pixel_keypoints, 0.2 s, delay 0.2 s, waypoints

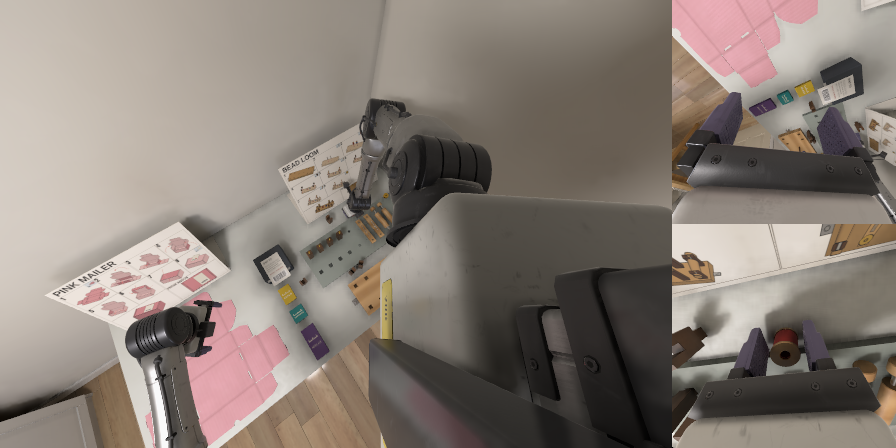R 70 -61 1044, -13 17 98, 82 -53 20, 45. L -337 269 589, 0 36 93, 7 -93 36, 94. Base. Head -86 69. Camera 975, 0 -36 -93

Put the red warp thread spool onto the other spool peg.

R520469502511481506516477498 L342656500 B500500500 E501500
